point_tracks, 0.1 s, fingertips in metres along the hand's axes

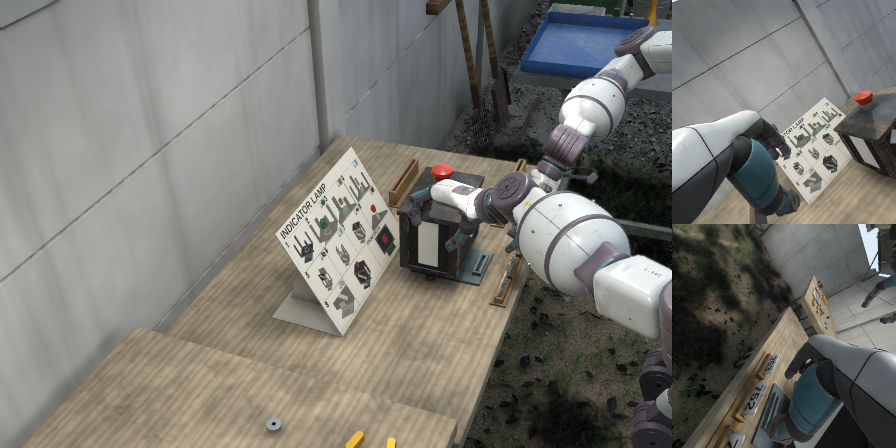R 448 31 1922, -34 66 67, -41 54 -74, 47, tips 21 11 153, 21 104 155, 8 54 93. L 205 11 1572, -25 62 75, 69 66 -31, 62, tips 21 -17 153, 33 -99 155, 9 -100 155. Base. Camera 2029, -6 -82 -57
0: (540.0, 202.8, 1.842)
1: (518.0, 228.0, 1.947)
2: (511.5, 242.8, 1.897)
3 thumb: (0.021, 0.011, 0.153)
4 index: (0.021, 0.104, 0.155)
5 middle: (0.008, 0.054, 0.093)
10: (457.8, 190.3, 1.483)
11: (450.7, 241.9, 1.560)
12: (421.2, 215.2, 1.585)
13 thumb: (0.021, -0.017, 0.153)
14 index: (0.033, -0.099, 0.155)
15 middle: (0.009, -0.100, 0.155)
base: (0.000, 0.000, 0.000)

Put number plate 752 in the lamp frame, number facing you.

4 index: (0.022, 0.104, 0.155)
10: (455.1, 211.1, 1.438)
11: (448.5, 262.3, 1.517)
12: (419.6, 233.5, 1.545)
13 thumb: (0.021, -0.016, 0.154)
14 index: (0.033, -0.100, 0.155)
15 middle: (0.009, -0.099, 0.155)
